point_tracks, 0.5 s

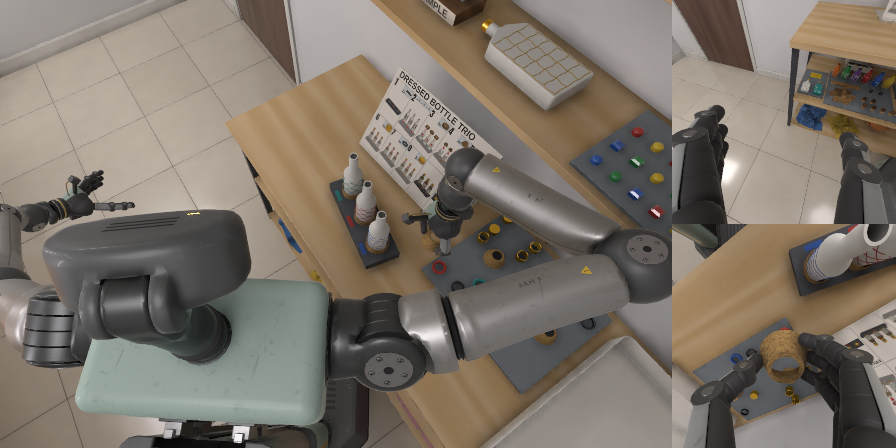R 246 34 976, 4 43 90, -12 -89 43, 48, tips 0 -32 145, 23 25 146, 0 33 147, -23 25 146. L -699 -100 1246, 50 -36 78, 78 58 -23, 126, tips 0 76 145, 23 -74 146, 0 -73 147, -23 -74 147. Base. Camera 1155, -3 -43 -90
0: (445.2, 214.8, 0.868)
1: (438.2, 249.3, 0.962)
2: (431.9, 224.4, 0.991)
3: (0.000, -0.032, 0.145)
4: (0.023, 0.025, 0.146)
5: (0.000, 0.033, 0.147)
6: (-0.023, 0.025, 0.146)
10: (73.3, 203.4, 1.152)
11: (127.7, 204.3, 1.229)
12: (97.4, 178.2, 1.263)
13: (0.000, 0.076, 0.145)
14: (0.023, -0.074, 0.146)
15: (0.000, -0.073, 0.147)
16: (-0.023, -0.074, 0.147)
base: (0.000, 0.000, 0.000)

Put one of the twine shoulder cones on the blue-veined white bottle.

0: (401.8, 172.8, 0.834)
1: (400.7, 209.3, 0.932)
2: (390.5, 191.6, 0.953)
3: (0.000, -0.023, 0.143)
4: (0.023, 0.025, 0.145)
5: (0.000, 0.022, 0.145)
6: (-0.023, 0.024, 0.146)
10: (73.1, 203.6, 1.152)
11: (127.4, 204.4, 1.229)
12: (97.2, 178.3, 1.263)
13: (0.000, 0.075, 0.145)
14: (0.023, -0.074, 0.147)
